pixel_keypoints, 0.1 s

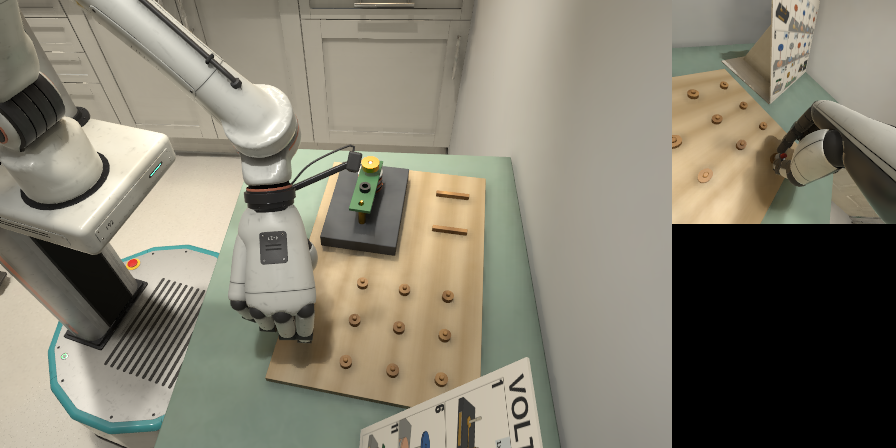R -49 145 699, 6 65 76, 5 76 -65, 0, tips 20 51 176, 24 82 178, 9 62 91, -14 58 81, -31 58 74. Camera 670, -5 -64 -77

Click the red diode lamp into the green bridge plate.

R455566483465625487466647483t499511497i501489496m500502498r500501499l500500499
